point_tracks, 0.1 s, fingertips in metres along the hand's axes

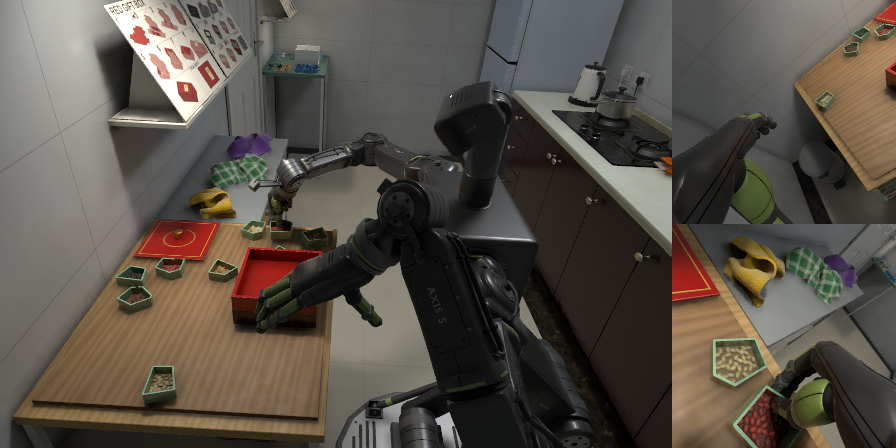R -178 -8 1380, -2 88 48, -41 -44 80, 0, tips 15 39 124, 24 52 125, 7 53 125, -10 40 64, -21 39 57. L -22 137 630, -3 85 53, 100 5 -2, 96, tips 15 30 113, 21 -123 113, 4 -124 114, -12 -124 110, -29 -119 91. Base. Camera 798, 4 -84 -54
0: (275.1, 184.2, 1.323)
1: (277.9, 221.7, 1.372)
2: (275.9, 218.8, 1.388)
3 thumb: (0.015, 0.039, 0.124)
4 index: (0.024, 0.052, 0.125)
5 middle: (0.007, 0.053, 0.125)
6 ring: (-0.010, 0.040, 0.064)
7 little: (-0.021, 0.039, 0.057)
10: (320.4, 250.9, 0.567)
11: (360.4, 322.9, 0.629)
12: (277.7, 318.6, 0.631)
13 thumb: (0.015, 0.030, 0.113)
14 index: (0.021, -0.123, 0.113)
15 middle: (0.004, -0.124, 0.114)
16 ring: (-0.012, -0.124, 0.110)
17 little: (-0.029, -0.119, 0.091)
base: (0.000, 0.000, 0.000)

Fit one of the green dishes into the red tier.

0: (275.3, 173.4, 1.296)
1: (278.7, 211.9, 1.345)
2: (276.2, 209.2, 1.361)
3 thumb: (0.017, 0.055, 0.119)
4 index: (0.021, 0.045, 0.123)
5 middle: (0.006, 0.045, 0.121)
6 ring: (-0.010, 0.040, 0.061)
7 little: (-0.021, 0.040, 0.055)
10: (320.8, 251.0, 0.566)
11: (360.7, 323.1, 0.629)
12: (278.0, 318.7, 0.631)
15 middle: (0.004, -0.123, 0.115)
16 ring: (-0.013, -0.124, 0.111)
17 little: (-0.029, -0.120, 0.090)
